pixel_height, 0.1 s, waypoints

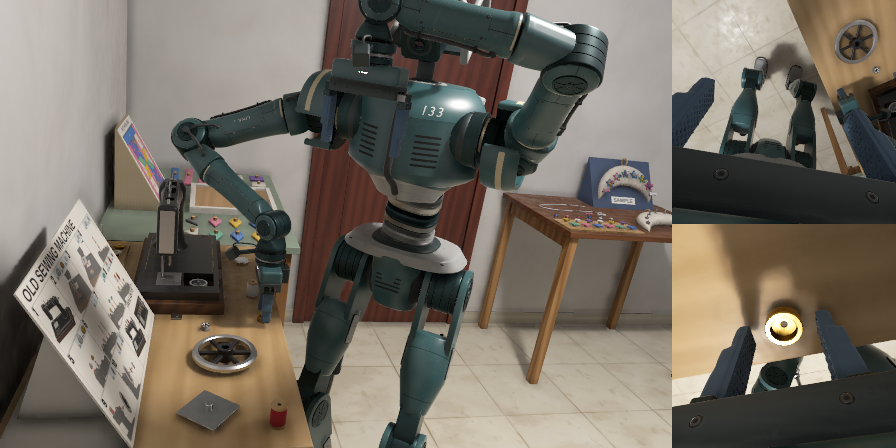R -85 617 1159, 0 100 -1, -22 1 98, 52. L 59 155 889, 0 100 0, -88 0 47, 110. Base. Camera 641, 4 32 95, 99 -13 0

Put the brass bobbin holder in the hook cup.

R263312019500500500500 L359141485 B500500500
